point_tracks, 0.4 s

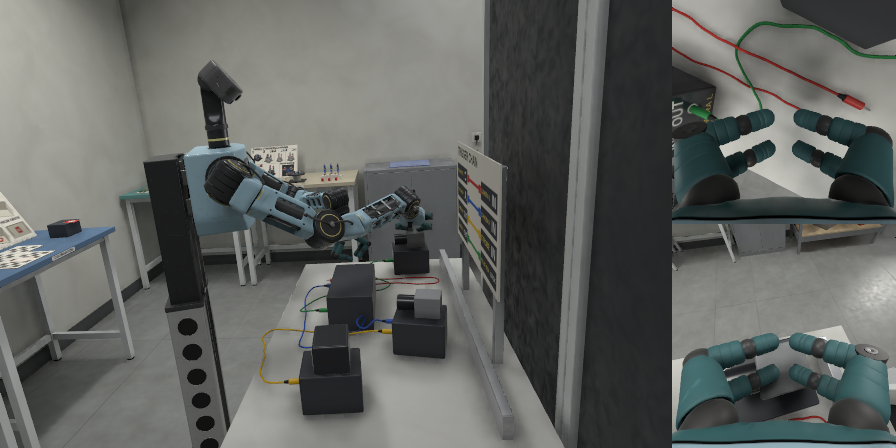R 277 7 1540, 30 36 88, 95 1 -32, 8, tips 19 -12 109, 19 12 109, -19 13 109, -19 -13 109. L 63 124 1490, 29 94 18, -91 33 -24, 16, tips 19 16 109, 19 -16 109, -19 -16 109, -19 16 109. Base. Camera 1434, -8 -96 -26
0: (409.8, 211.8, 1.434)
1: (410.9, 225.0, 1.545)
2: (418.9, 225.1, 1.536)
3: (0.019, -0.012, 0.109)
4: (0.019, 0.012, 0.109)
5: (-0.019, 0.013, 0.109)
6: (-0.019, -0.013, 0.109)
10: (343.4, 226.5, 1.468)
11: (348.9, 261.9, 1.486)
12: (358.5, 258.2, 1.494)
13: (0.019, 0.016, 0.109)
14: (0.019, -0.016, 0.109)
15: (-0.019, -0.016, 0.109)
16: (-0.019, 0.016, 0.109)
base: (0.000, 0.000, 0.000)

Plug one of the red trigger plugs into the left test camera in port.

0: (410.3, 214.1, 1.436)
1: (411.3, 227.1, 1.546)
2: (419.4, 227.2, 1.537)
5: (-0.019, 0.013, 0.110)
6: (-0.019, -0.013, 0.111)
10: (339.7, 229.5, 1.468)
11: (343.1, 265.4, 1.481)
12: (348.9, 261.6, 1.509)
